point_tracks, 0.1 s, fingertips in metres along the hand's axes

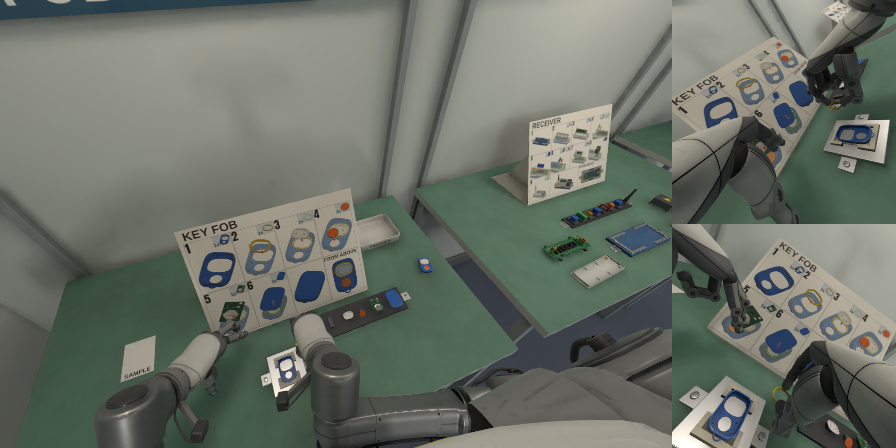R -78 279 666, -12 54 83, -35 -81 48, 7, tips 17 35 123, 18 68 124, 7 48 72, -11 44 64. L -239 304 628, 5 54 84, -24 82 -51, 104, tips 9 10 133, 26 -112 135, 6 -113 135, -10 -43 72. Base. Camera 1523, 0 -70 -72
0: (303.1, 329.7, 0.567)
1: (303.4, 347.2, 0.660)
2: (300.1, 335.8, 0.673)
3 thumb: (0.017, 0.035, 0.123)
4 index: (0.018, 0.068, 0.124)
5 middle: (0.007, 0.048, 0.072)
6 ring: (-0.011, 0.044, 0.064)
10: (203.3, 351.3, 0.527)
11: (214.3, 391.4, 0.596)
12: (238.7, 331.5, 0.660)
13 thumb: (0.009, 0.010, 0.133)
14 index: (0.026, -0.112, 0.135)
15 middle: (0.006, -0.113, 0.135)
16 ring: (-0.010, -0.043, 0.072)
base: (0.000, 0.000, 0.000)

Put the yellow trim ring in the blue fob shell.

0: (284.0, 340.1, 0.557)
1: (288.9, 360.3, 0.645)
2: (286.7, 351.5, 0.656)
3 thumb: (0.018, 0.040, 0.121)
4 index: (0.018, 0.064, 0.122)
10: (203.3, 351.2, 0.527)
11: (214.3, 391.3, 0.596)
12: (238.8, 331.4, 0.660)
16 ring: (-0.010, -0.043, 0.071)
